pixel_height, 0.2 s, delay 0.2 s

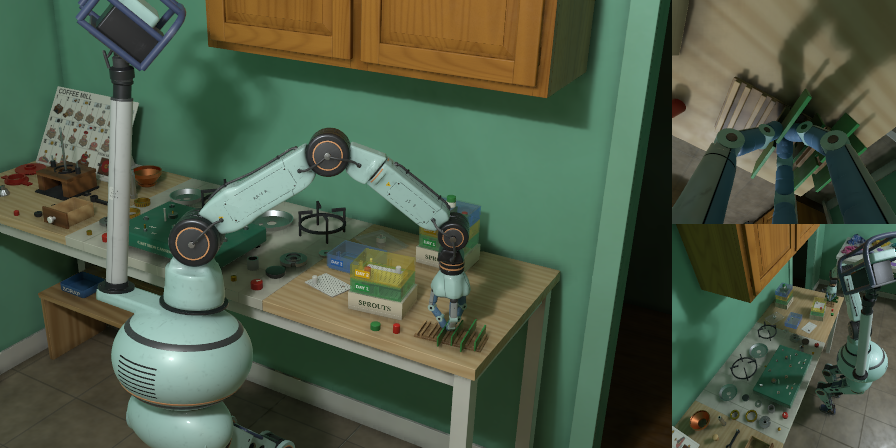R 279 1085 1832, 1 100 0, 91 0 -42, 1, tips 0 -10 146, 6 5 145, -7 5 145. Base. Camera 1116, 0 41 91, 100 0 0

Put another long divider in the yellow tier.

R448320038500500500499t500515492i486490489m514490490 B500500500
